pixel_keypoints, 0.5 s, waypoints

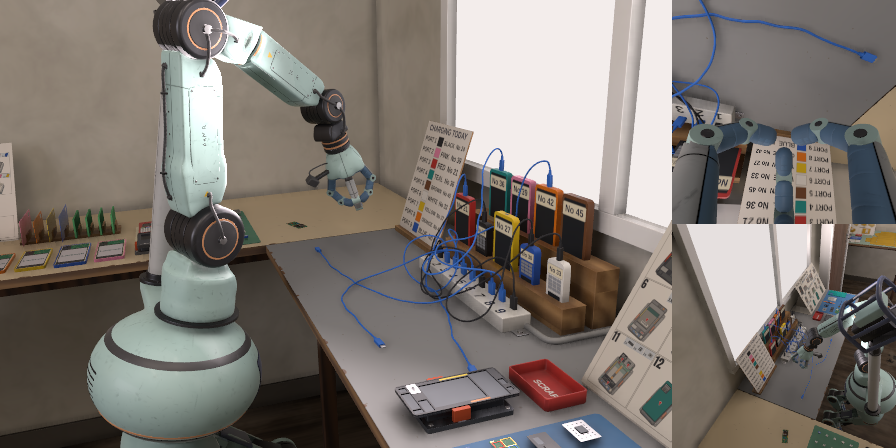R 52 -45 1432, 32 83 46, -11 -45 89, 18, tips 0 -17 132, 15 8 132, -14 8 133. Base. Camera 515, -4 -96 -29

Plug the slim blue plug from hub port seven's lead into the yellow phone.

R491410533502478542495472534t500501500i501501500m500500499 B500500500
